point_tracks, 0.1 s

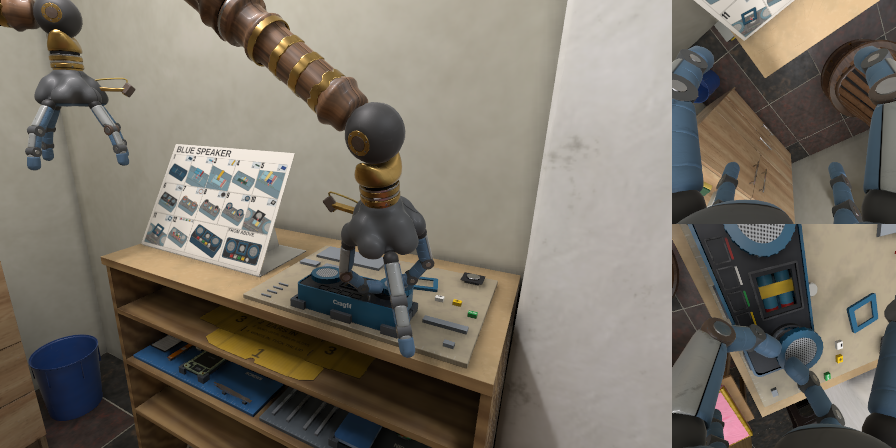R 92 113 672, 14 84 53, 99 -16 -1, 13, tips 0 -18 164, 146 0 158, 0 15 161, -145 0 158. L -569 -154 866, -1 96 29, 95 10 -29, 195, tips 0 110 179, 110 0 179, 0 -110 179, -110 0 179. Camera 373, 1 -96 -29
0: (382.4, 230.9, 0.608)
1: (378.0, 289.1, 0.672)
2: (396.8, 286.2, 0.672)
3: (0.000, -0.018, 0.164)
4: (0.146, 0.000, 0.158)
5: (0.000, 0.015, 0.161)
6: (-0.145, 0.000, 0.158)
10: (72.7, 99.1, 0.831)
11: (120.7, 157.1, 0.836)
12: (47.6, 152.9, 0.897)
13: (0.000, 0.110, 0.179)
14: (0.110, 0.000, 0.179)
15: (0.000, -0.110, 0.179)
16: (-0.110, 0.000, 0.179)

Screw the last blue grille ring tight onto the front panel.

0: (382.7, 228.6, 0.608)
1: (369.2, 288.5, 0.672)
2: (405.9, 282.8, 0.671)
3: (0.000, -0.035, 0.164)
5: (0.000, 0.037, 0.164)
6: (-0.146, 0.000, 0.157)
10: (73.0, 99.1, 0.832)
11: (120.9, 157.2, 0.836)
12: (47.8, 152.9, 0.898)
